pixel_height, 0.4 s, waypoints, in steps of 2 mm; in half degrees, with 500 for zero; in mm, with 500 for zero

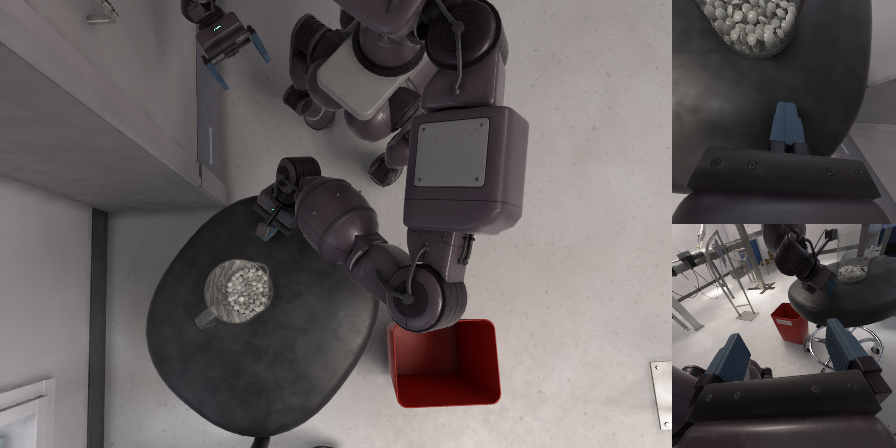R -194 867 460, 55 7 -83, -83 6 -55, 94. L -148 961 129, -43 72 -54, -78 0 63, 0. Camera 1695, 0 99 15, 100 0 0

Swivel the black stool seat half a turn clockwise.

R242067414500500500500 L308250363502504498500
